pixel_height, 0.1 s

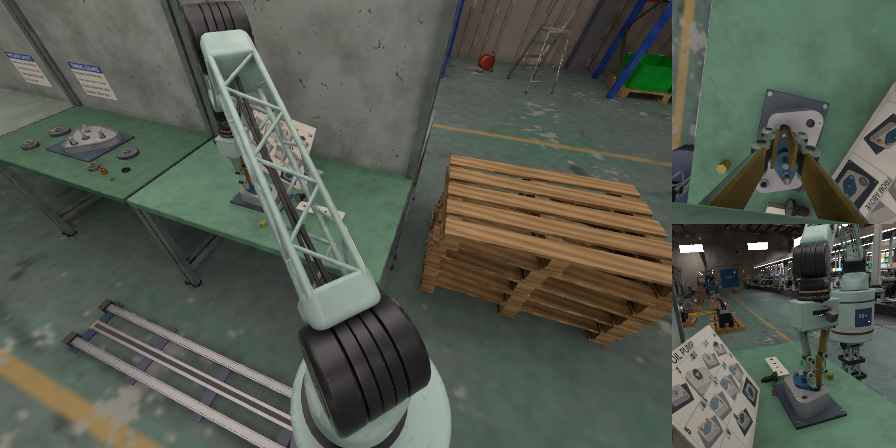R -405 759 1000, 1 100 0, 29 0 96, 15. Base. Camera 859, 0 72 70, 100 0 0

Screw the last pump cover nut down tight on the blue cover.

R246181101500501501515
